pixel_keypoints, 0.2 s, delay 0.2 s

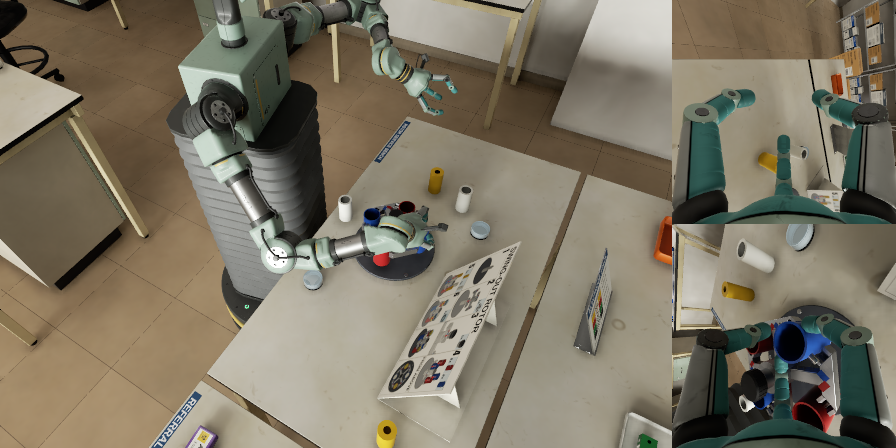R 239 11 1295, 44 -6 90, -34 91 23, 44, tips 0 -25 144, 30 13 146, -30 13 146. L 353 -408 1510, 84 40 37, 53 -49 -69, 72, tips 0 44 147, 38 -22 147, -38 -22 146. Base. Camera 1159, -4 -63 -78

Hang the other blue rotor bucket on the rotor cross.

R570516515589490512577532516t500482503i508509501m492509501 L578285500615301502597326498t500500500i500500500m500500500 B500500500
